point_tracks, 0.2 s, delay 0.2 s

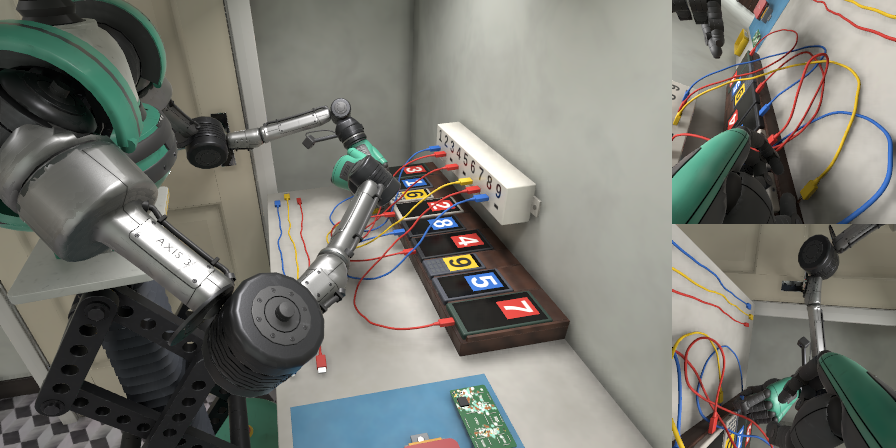R 60 -75 895, 46 10 88, -79 -41 46, 11, tips 15 28 125, 15 65 125, 6 44 74, -10 40 66, -22 39 59. L 93 -66 1093, 34 75 56, -27 -49 83, 12, tips 17 -28 107, 18 -66 108, 6 -44 74, -10 -41 66, -21 -39 59. Base. Camera 1418, -6 -85 -52
0: (337.7, 174.2, 0.789)
1: (371.2, 188.7, 0.888)
2: (358.5, 183.0, 0.902)
3: (0.015, 0.028, 0.125)
4: (0.015, 0.065, 0.125)
5: (0.006, 0.044, 0.074)
6: (-0.010, 0.040, 0.066)
7: (-0.022, 0.039, 0.059)
10: (357.4, 155.6, 1.025)
11: (370.6, 193.5, 1.106)
12: (375.0, 199.1, 1.080)
13: (0.017, -0.028, 0.107)
14: (0.018, -0.066, 0.108)
15: (0.006, -0.044, 0.074)
16: (-0.010, -0.041, 0.066)
17: (-0.021, -0.039, 0.059)
base: (0.000, 0.000, 0.000)

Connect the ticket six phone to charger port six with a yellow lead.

0: (337.7, 174.2, 0.789)
1: (371.3, 188.8, 0.887)
2: (358.5, 183.0, 0.902)
3: (0.015, 0.028, 0.124)
4: (0.015, 0.066, 0.125)
5: (0.006, 0.043, 0.073)
7: (-0.021, 0.039, 0.059)
10: (356.1, 160.6, 1.029)
11: (371.0, 196.4, 1.112)
12: (375.9, 202.1, 1.086)
16: (-0.010, -0.041, 0.065)
